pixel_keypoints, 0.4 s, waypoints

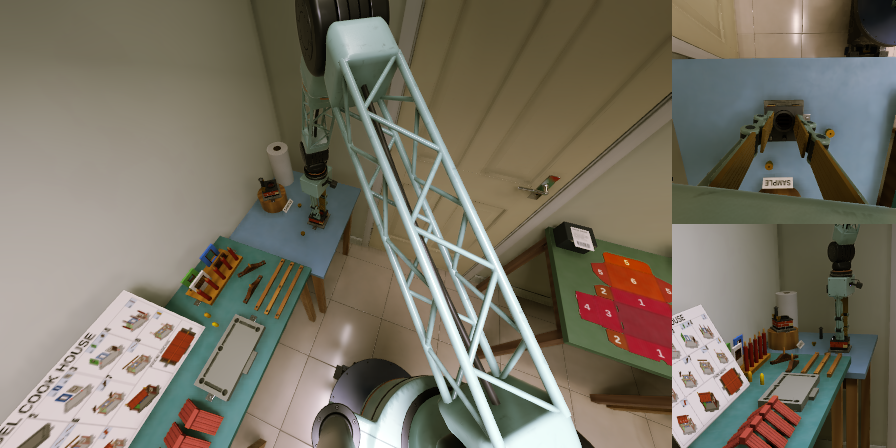R -76 -63 1101, 0 57 82, -49 72 -50, 41. Camera 944, 0 -57 -82

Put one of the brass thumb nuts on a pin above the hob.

R481453500487470503479487496
